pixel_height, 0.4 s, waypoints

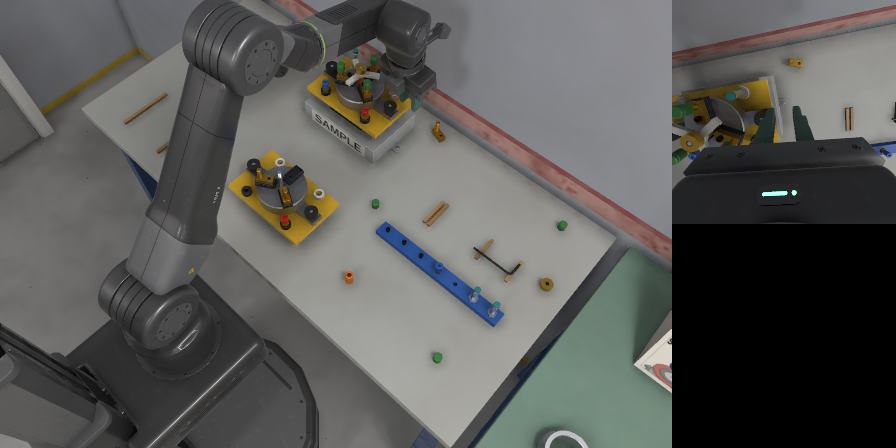R 143 903 811, 15 98 14, 66 1 -75, 24. Base. Camera 1068, -1 87 49, 100 1 0

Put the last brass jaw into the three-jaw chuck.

R439104105505472495500 B500500500
